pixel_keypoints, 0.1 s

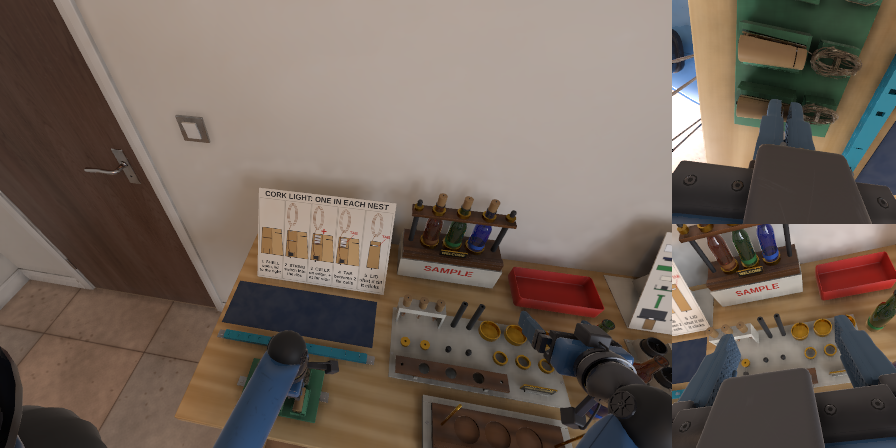R 399 185 602, 15 -20 97, 98 13 -12, 94. L -96 402 813, 0 69 73, 18 -72 68, 8. Base. Camera 927, 0 -68 -73

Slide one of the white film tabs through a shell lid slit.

R757710500 L456715499462731503459752497 B500500500
